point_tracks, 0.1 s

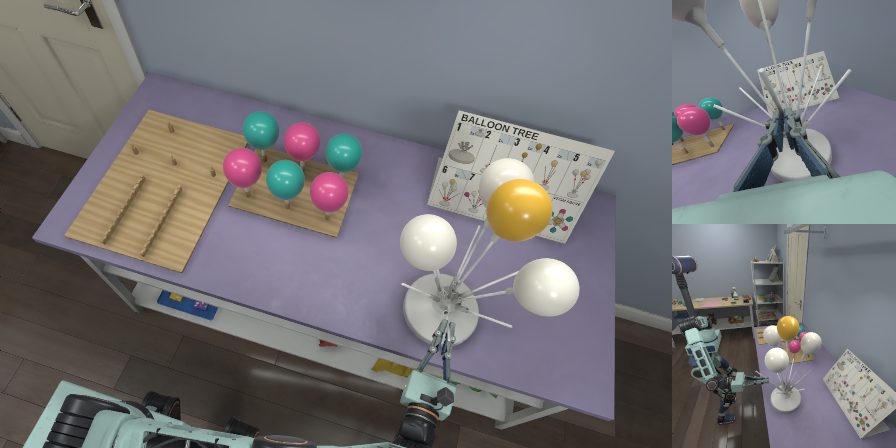R 246 237 1057, 37 -76 53, 93 34 -15, 5. Base. Camera 1225, 5 -49 -87
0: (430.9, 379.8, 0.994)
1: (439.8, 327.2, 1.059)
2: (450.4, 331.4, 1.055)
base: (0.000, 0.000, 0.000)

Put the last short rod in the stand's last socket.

0: (430.8, 377.6, 1.003)
1: (440.7, 326.0, 1.068)
2: (449.2, 329.3, 1.064)
